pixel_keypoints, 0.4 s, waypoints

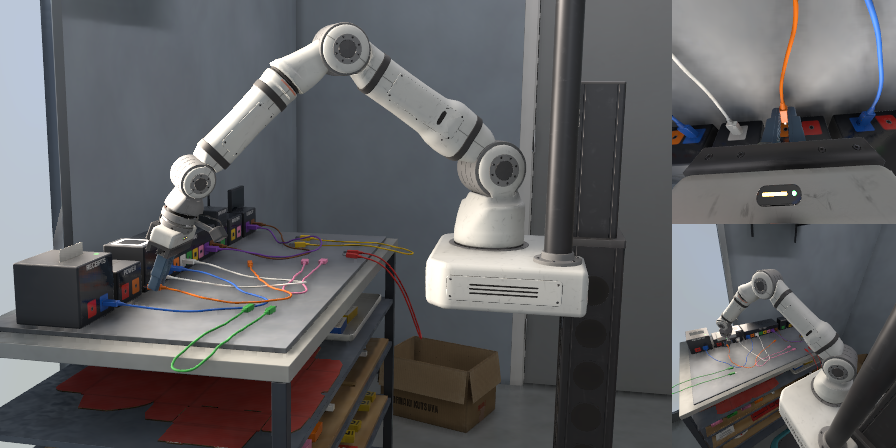R -347 114 1624, -36 90 23, -22 16 -96, 10. Base. Camera 434, 0 -99 -17

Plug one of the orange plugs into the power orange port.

R330502503314583500310586506 B500500500
